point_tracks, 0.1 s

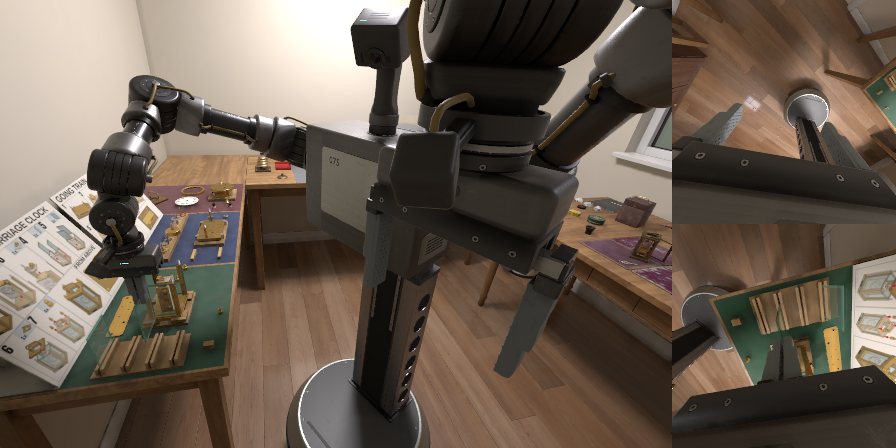R -432 163 693, -5 89 45, -98 5 -22, 2. L 77 66 250, -5 89 46, -67 -37 64, 110. Base. Camera 647, 5 -89 -46
0: (126.1, 250.3, 0.639)
1: (145.2, 296.0, 0.695)
2: (134.1, 297.1, 0.691)
10: (468.3, 158.5, 0.196)
11: (371.2, 268.6, 0.292)
12: (517.0, 358.5, 0.209)
base: (0.000, 0.000, 0.000)

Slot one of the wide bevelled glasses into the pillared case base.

0: (120.8, 223.6, 0.635)
1: (140.8, 271.6, 0.692)
2: (129.2, 272.6, 0.687)
10: (467.7, 158.0, 0.196)
11: (370.9, 268.2, 0.292)
12: (516.4, 357.8, 0.209)
